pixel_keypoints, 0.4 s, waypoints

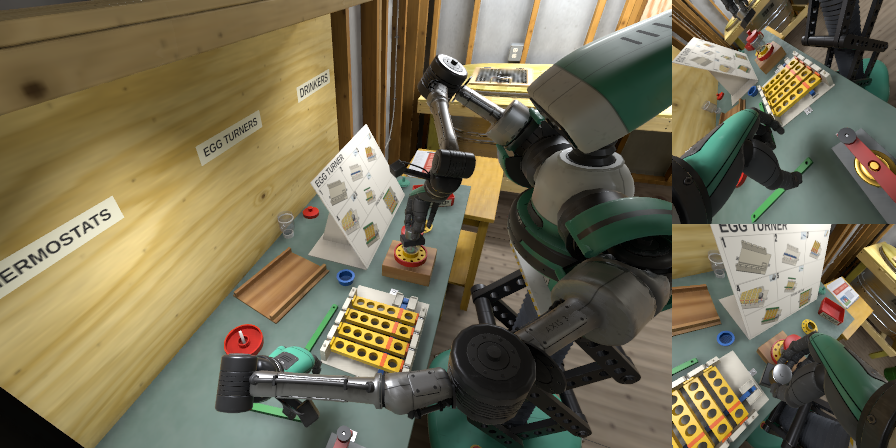R 186 15 829, -12 90 42, -1 -42 91, 29, tips 16 24 125, 21 68 126, 4 68 125, -12 61 122, -28 63 109. L -60 320 648, 6 81 59, -48 54 -69, 46, tips 15 -5 124, 15 -88 125, 6 -44 74, -10 -40 66, -22 -39 59. Base. Camera 754, -7 -80 -60

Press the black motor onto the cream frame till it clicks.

R585508505569568546572555523t501512498i499493498m500497499r500501500l500501500 L459695500457775497477725503t500500500i500500500m500500499r500500499l501500499 B500500500
